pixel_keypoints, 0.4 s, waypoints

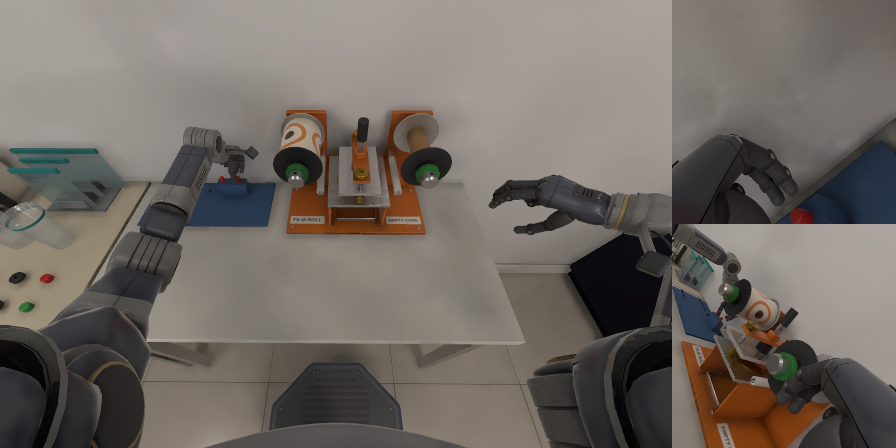R 353 -18 514, -36 27 89, -67 -74 -5, 60, tips 15 9 124, 24 84 125, 6 84 125, -10 40 66, -22 39 60. L -323 -164 825, -14 57 81, -1 82 -58, 29, tips 15 -23 125, 24 -68 126, 6 -67 125, -10 -41 66, -22 -39 59. Base. Head 0 54. Camera 670, 0 -58 -81

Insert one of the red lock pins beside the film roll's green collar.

R743452500683507501658464500t500500500i501500500m500500500r500500499l500500500 L396385512401434517404423504t500491500i500510500m500508500r500500499l500500500 B500500500 E498500
